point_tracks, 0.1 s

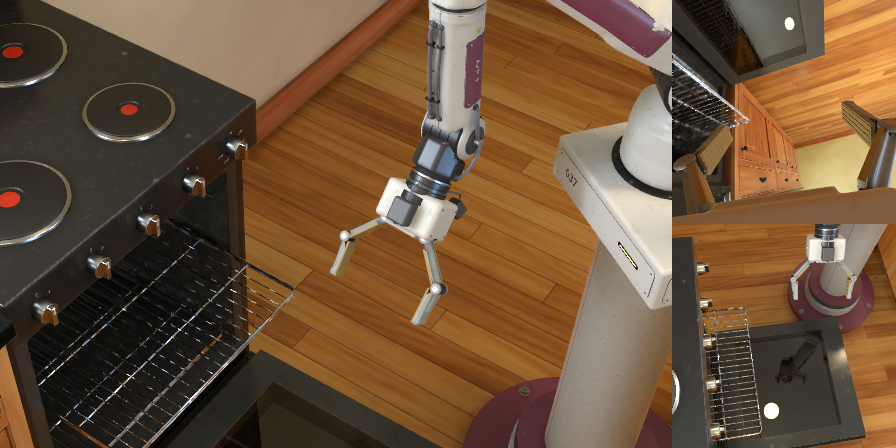R 60 112 1677, -40 90 19, 75 44 -49, 144. Camera 1750, 3 -71 -70
0: (407.6, 226.1, 1.655)
1: (333.5, 272.9, 1.717)
2: (418.0, 324.3, 1.637)

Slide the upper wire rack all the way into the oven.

0: (390.2, 238.6, 1.666)
1: (319.3, 290.5, 1.724)
2: (413.1, 333.7, 1.665)
